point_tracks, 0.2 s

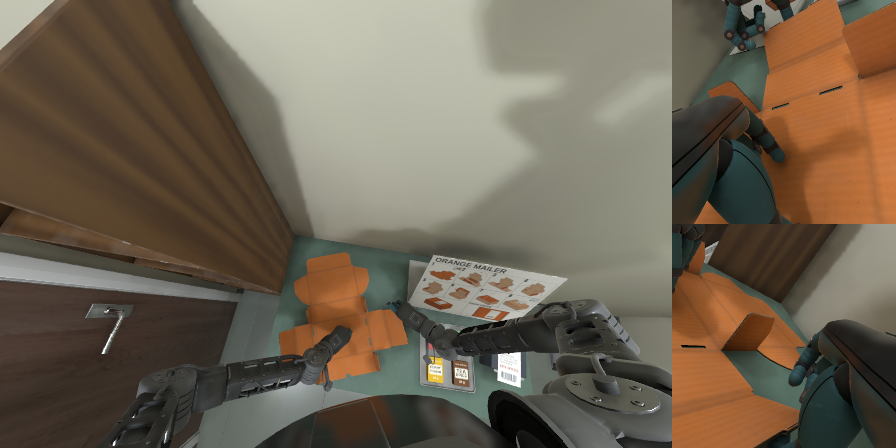R 229 344 889, -27 12 96, -70 -71 -11, 24, tips 16 20 106, 16 74 108, 6 43 74, -10 40 66. L 16 441 872, -1 33 94, -79 58 -21, 44, tips 13 -4 124, 15 -84 126, 6 -44 73, -10 -41 64. Base. Head -12 69. Camera 1810, 0 -36 -93
0: (410.4, 318.5, 0.775)
1: (396.3, 313.4, 0.892)
2: (388.9, 306.0, 0.887)
3: (0.016, 0.020, 0.106)
4: (0.016, 0.074, 0.108)
5: (0.006, 0.043, 0.074)
6: (-0.010, 0.040, 0.066)
10: (339.9, 341.2, 0.759)
11: (332.5, 341.9, 0.866)
12: (345.5, 330.5, 0.879)
13: (0.013, -0.004, 0.124)
14: (0.015, -0.084, 0.126)
15: (0.006, -0.044, 0.073)
16: (-0.010, -0.041, 0.064)
base: (0.000, 0.000, 0.000)
head: (-0.211, 1.201)

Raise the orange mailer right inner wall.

0: (407.5, 321.3, 0.743)
1: (393.5, 316.2, 0.859)
2: (385.6, 308.4, 0.855)
4: (0.016, 0.074, 0.107)
6: (-0.010, 0.040, 0.067)
10: (338.9, 341.0, 0.769)
11: (330.8, 342.3, 0.874)
12: (344.9, 329.9, 0.890)
13: (0.015, -0.002, 0.124)
14: (0.015, -0.092, 0.125)
15: (0.006, -0.044, 0.072)
